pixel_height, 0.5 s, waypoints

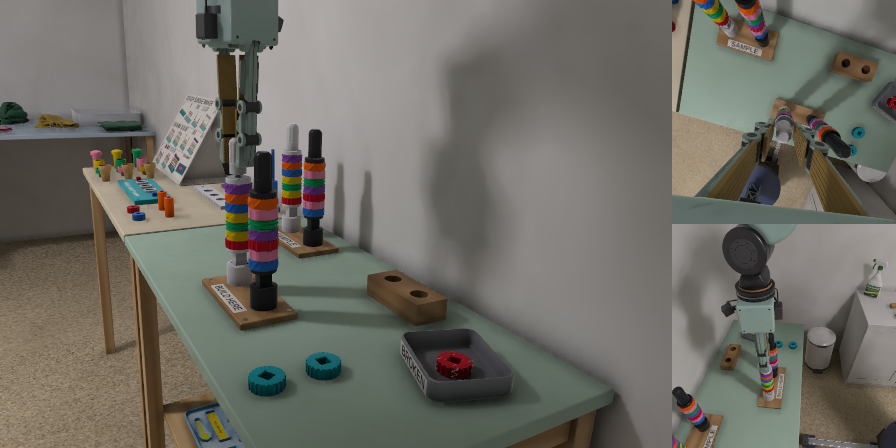R -155 133 891, 0 100 0, 62 0 -78, 37. Camera 377, 1 27 96, 100 -3 0

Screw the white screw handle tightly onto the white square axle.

R237148246500432500499
